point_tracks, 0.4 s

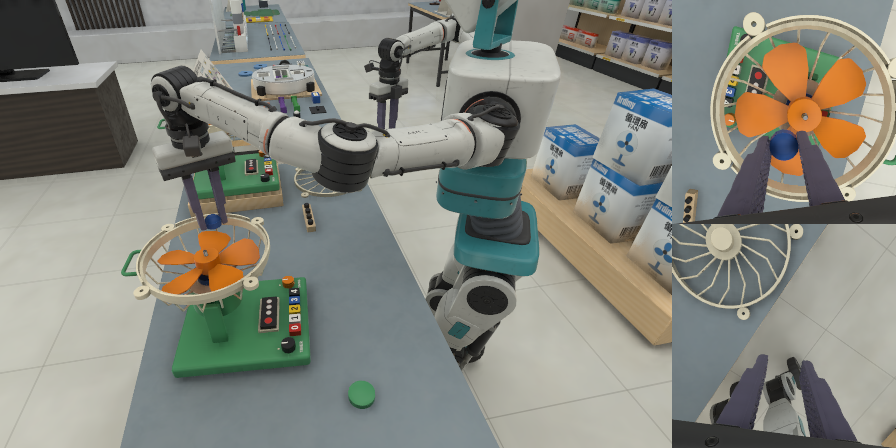R 172 -316 1358, 2 81 58, 80 -37 48, 38. L -247 -10 799, 4 81 59, -87 32 -38, 31. Base. Camera 756, -2 -81 -59
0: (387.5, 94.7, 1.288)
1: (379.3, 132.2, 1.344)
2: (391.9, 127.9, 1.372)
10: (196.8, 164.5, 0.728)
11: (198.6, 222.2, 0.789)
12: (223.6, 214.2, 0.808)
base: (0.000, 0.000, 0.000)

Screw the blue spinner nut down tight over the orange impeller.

0: (387.5, 94.8, 1.288)
1: (379.3, 132.3, 1.345)
2: (391.9, 127.9, 1.372)
10: (185.0, 184.4, 0.720)
11: (195.3, 239.0, 0.786)
12: (205.1, 235.1, 0.795)
